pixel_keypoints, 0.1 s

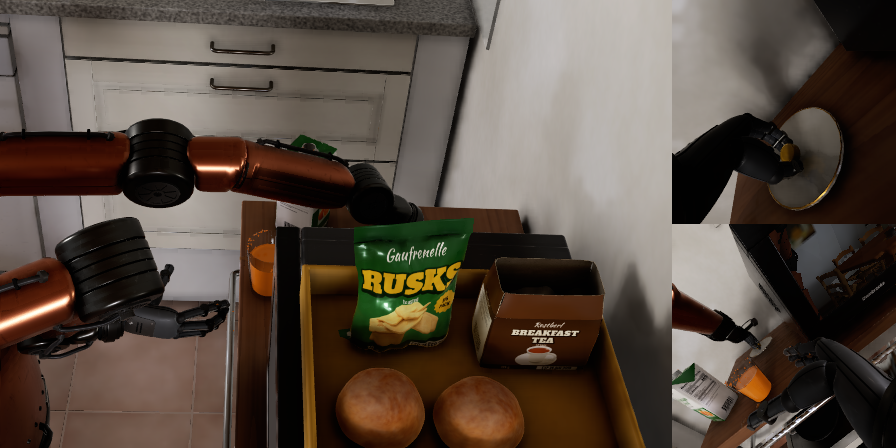R -200 92 1407, 53 -46 71, 81 52 -27, 81, tips 13 -10 103, 18 89 104, 4 90 105, -11 90 102. L 165 86 1548, 9 73 68, -99 14 -2, 21, tips 12 -23 105, 17 -57 105, 3 -56 105, -11 -52 102. Camera 2019, 9 -73 -68

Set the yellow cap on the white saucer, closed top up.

R303663500t500500499i500501499m500500500r500500500 L603502503596587503612583502t501486496i500508498m501505498r500500500
